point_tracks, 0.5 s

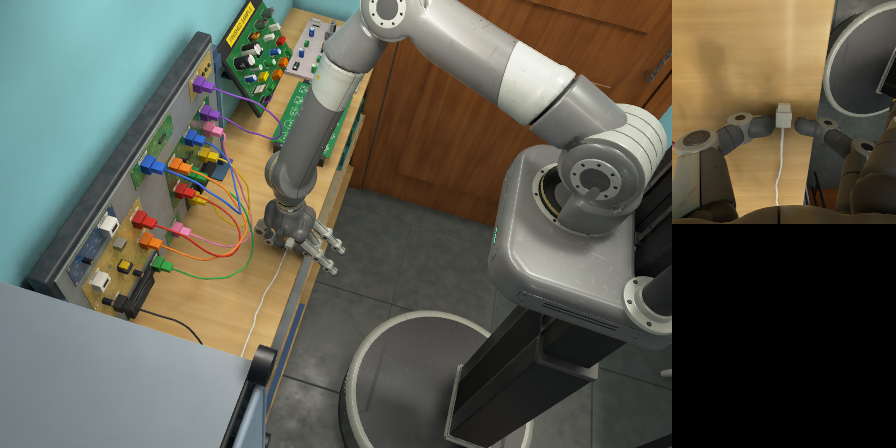R -113 57 1332, -9 56 82, 95 30 -11, 23, tips 0 -23 156, 30 124 157, 0 23 159, -30 125 157. Base. Camera 1946, 11 -55 -83
0: (288.6, 218.2, 1.233)
1: (279.4, 244.0, 1.334)
2: (296.1, 249.5, 1.329)
3: (0.000, -0.023, 0.156)
4: (0.030, 0.124, 0.157)
5: (0.000, 0.023, 0.159)
6: (-0.030, 0.125, 0.157)
base: (0.000, 0.000, 0.000)

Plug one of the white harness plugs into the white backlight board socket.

0: (288.4, 218.7, 1.235)
1: (281.7, 245.2, 1.335)
2: (293.8, 249.2, 1.332)
3: (0.000, -0.021, 0.158)
4: (0.030, 0.125, 0.157)
5: (0.000, 0.016, 0.160)
